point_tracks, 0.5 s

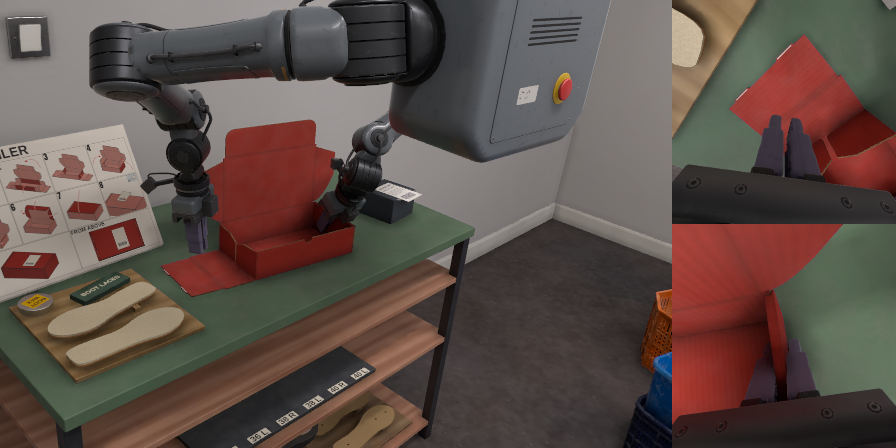R -25 1 1591, -41 53 74, 78 -21 58, 13. L -283 43 1333, -1 88 47, 26 -45 85, 9. Base. Camera 707, 9 -90 -42
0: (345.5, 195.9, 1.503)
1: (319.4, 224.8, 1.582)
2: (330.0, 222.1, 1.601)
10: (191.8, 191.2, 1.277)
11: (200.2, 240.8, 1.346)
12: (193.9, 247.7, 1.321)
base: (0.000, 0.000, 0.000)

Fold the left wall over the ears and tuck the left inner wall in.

0: (345.4, 199.2, 1.503)
1: (321.6, 226.7, 1.588)
2: (328.1, 224.9, 1.599)
10: (168.7, 215.6, 1.266)
11: (175.2, 268.3, 1.322)
12: (165.5, 270.2, 1.312)
